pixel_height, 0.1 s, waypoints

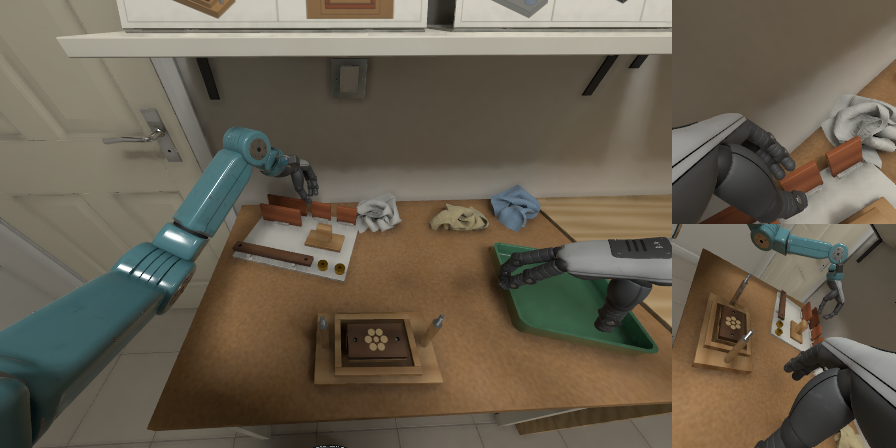R 316 307 162, 0 100 0, -81 0 58, 96, tips 15 -12 123, 21 106 124, 4 106 125. L -70 368 509, 33 94 -8, -25 0 -97, 25, tips 15 -27 125, 21 -67 126, 4 -67 126. Base. Head 11 43. Camera 500, 0 68 73, 100 0 0

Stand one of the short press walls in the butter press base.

R550300193500500500500 L312194123500500500501t500502500i500500500m500499500 B500500500
